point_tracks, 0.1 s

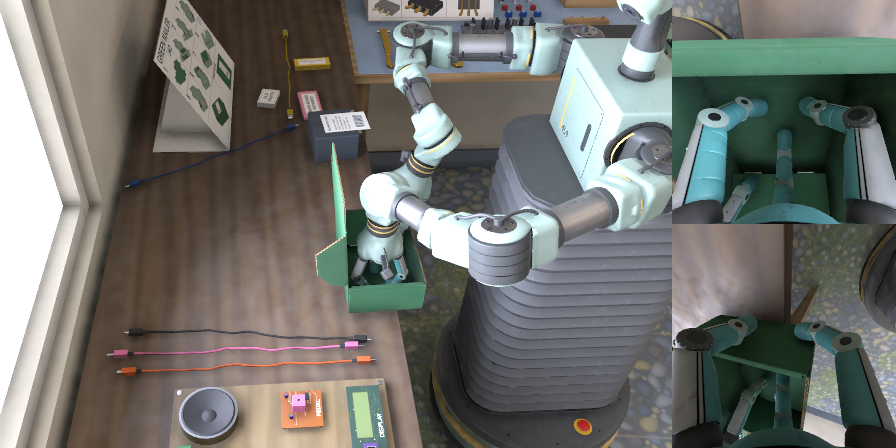R 120 -9 1543, -36 71 61, 85 52 -11, 61, tips 0 -41 147, 19 11 147, -46 25 147. L 84 114 1443, -3 71 70, -81 39 -43, 40, tips 0 27 146, 22 -16 146, -25 -14 147. Base. Camera 1892, 3 -72 -69
0: (411.9, 178.7, 1.470)
1: (373.5, 209.7, 1.547)
2: (404.4, 228.5, 1.538)
3: (0.000, -0.041, 0.147)
4: (0.019, 0.011, 0.147)
5: (-0.046, 0.025, 0.147)
10: (379.6, 237.3, 1.359)
11: (363.7, 283.8, 1.430)
12: (386.4, 271.7, 1.456)
13: (0.000, 0.027, 0.146)
14: (0.022, -0.016, 0.146)
15: (-0.025, -0.014, 0.147)
base: (0.000, 0.000, 0.000)

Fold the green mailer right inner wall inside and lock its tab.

0: (410.1, 175.3, 1.481)
1: (375.9, 212.0, 1.549)
2: (401.2, 226.4, 1.538)
4: (0.014, 0.008, 0.146)
5: (-0.044, 0.025, 0.147)
10: (379.3, 242.4, 1.366)
11: (363.5, 289.1, 1.435)
12: (386.3, 276.8, 1.462)
14: (0.027, -0.016, 0.148)
15: (-0.024, -0.009, 0.147)
